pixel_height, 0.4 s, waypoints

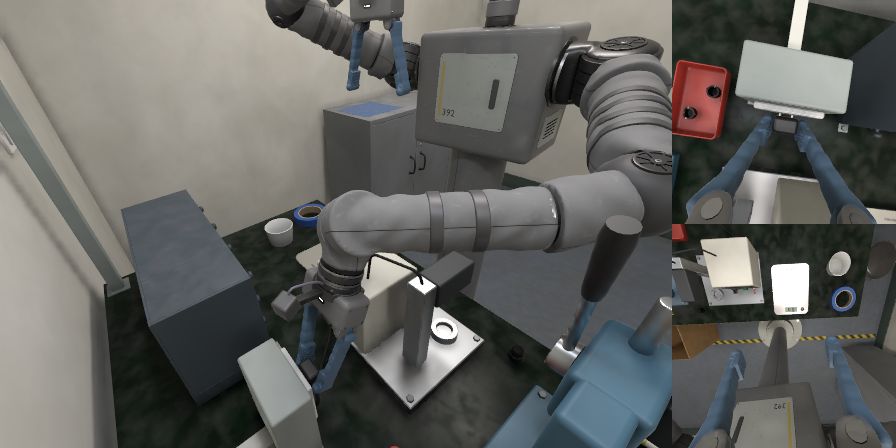R 77 114 698, 0 100 0, -68 0 74, 124. L -68 452 280, -30 93 -22, -59 0 81, 34. Camera 553, -4 54 84, 100 7 0

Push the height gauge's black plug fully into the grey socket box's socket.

R375086439500500500500 L304375100499500501491
